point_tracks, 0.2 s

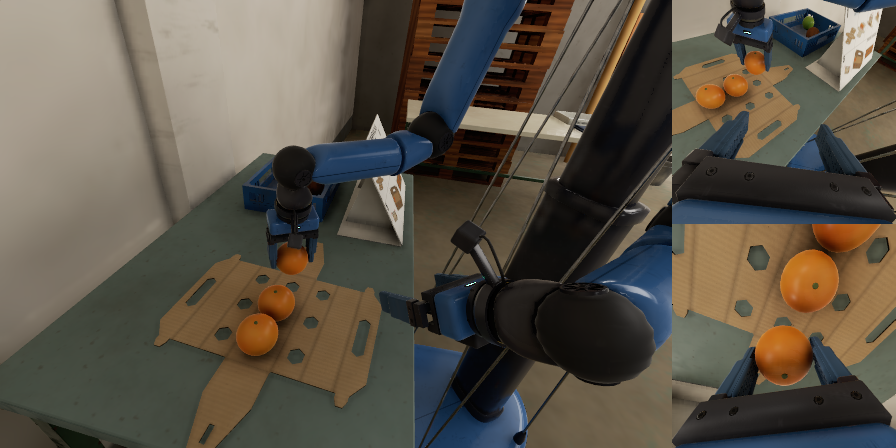R -97 73 667, -11 76 64, -94 13 -32, 71. L 121 102 455, -40 6 92, 90 -18 40, 94. Base. Camera 521, 7 -84 -54
0: (292.0, 213.7, 0.590)
1: (310.8, 253.1, 0.681)
2: (269.8, 259.7, 0.652)
10: (483.2, 306.6, 0.345)
11: (444.4, 281.4, 0.478)
12: (383.8, 302.2, 0.432)
base: (0.000, 0.000, 0.000)

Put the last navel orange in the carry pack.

0: (292.4, 224.7, 0.604)
1: (309.7, 262.0, 0.694)
2: (271.8, 268.5, 0.667)
10: (483.3, 306.5, 0.345)
11: (444.5, 281.3, 0.478)
12: (383.9, 302.1, 0.432)
